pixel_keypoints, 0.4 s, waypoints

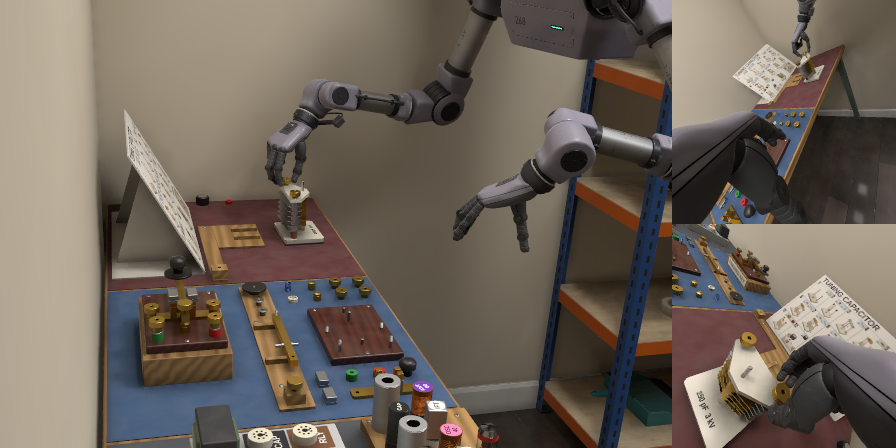R -119 -109 2007, -9 94 32, -72 16 -68, 32, tips 15 23 124, 23 71 125, 5 71 125, -11 40 66, -27 37 59. L 288 26 1524, -10 93 36, 91 23 -35, 96, tips 15 12 123, 26 -105 124, 5 -106 125, -16 -106 122, -40 -102 103. Base. Camera 721, 5 -94 -34

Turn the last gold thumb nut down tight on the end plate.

R451357501449426505450435494t499500500i501500500m500500499r500500500l500500500 L666428500686531500625509499 B500500500
